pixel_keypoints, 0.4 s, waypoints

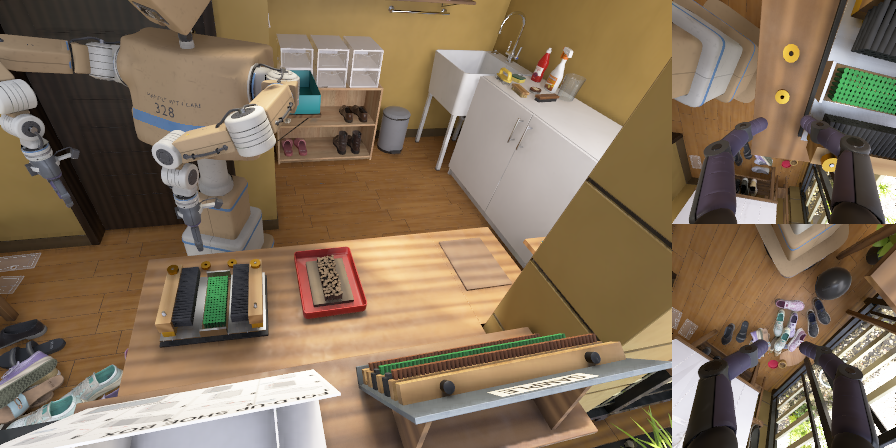R -801 -74 1023, -8 73 67, 74 50 -45, 36, tips 0 -27 146, 0 26 146. L -407 49 1024, -8 73 68, 41 64 -65, 38, tips 0 28 146, 0 -27 146. Base. Camera 1689, 8 -73 -68

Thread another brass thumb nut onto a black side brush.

R211410500t500500500i500500500 L361518578t500500500i500499500 B500500500
